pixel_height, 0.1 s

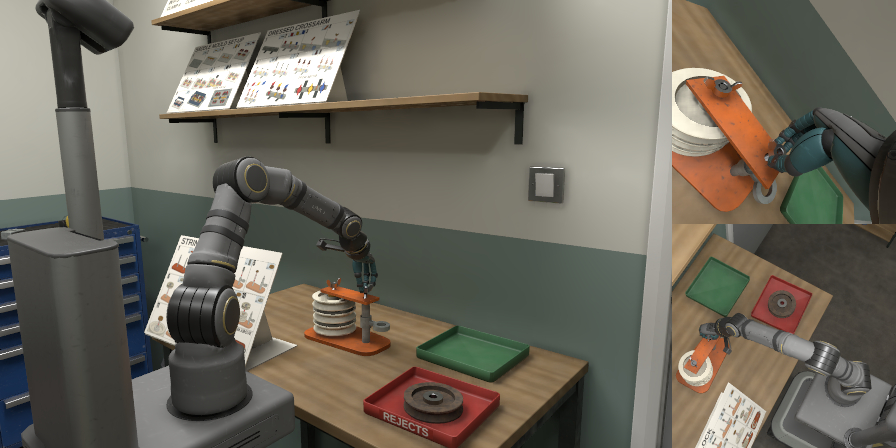R 64 411 1314, 0 100 0, 55 0 83, 14, tips 12 26 105, 18 52 105, 3 53 105. Base. Camera 574, 0 18 98, 100 2 0

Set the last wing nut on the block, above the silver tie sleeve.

R363289154500500500486t501511497i500493498m500495499 B500500500
